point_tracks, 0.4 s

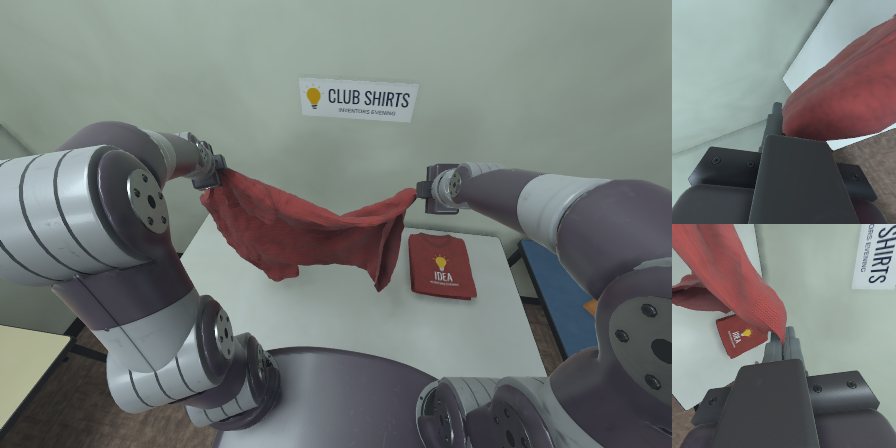R 210 -76 588, 1 -9 100, 1 -100 -9, 6. L -312 -131 641, -21 -6 97, 23 97 11, 8. Base. Camera 1091, 0 -64 -77
0: (446.4, 188.3, 0.469)
1: (423.8, 196.3, 0.590)
2: (424.3, 185.0, 0.587)
10: (198.7, 163.9, 0.524)
11: (215.1, 177.3, 0.643)
12: (212.0, 166.6, 0.639)
base: (0.000, 0.000, 0.000)

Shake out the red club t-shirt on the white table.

0: (446.0, 188.1, 0.470)
1: (423.6, 195.8, 0.590)
2: (424.0, 185.6, 0.588)
10: (198.9, 163.3, 0.524)
11: (215.1, 176.5, 0.642)
12: (212.2, 166.5, 0.639)
